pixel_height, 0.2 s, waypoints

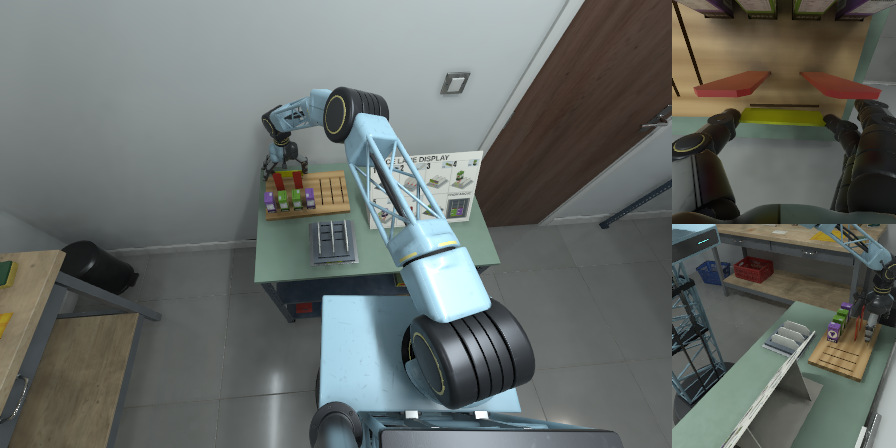R -206 989 819, 0 100 1, -100 0 -8, 113, tips 0 -71 176, 30 100 174, 0 65 178, -30 106 171. Base. Camera 1069, 0 87 49, 100 0 0

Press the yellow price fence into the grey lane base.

R288163130500520500485t500521501i500495502m500465498r500497502 B500500500
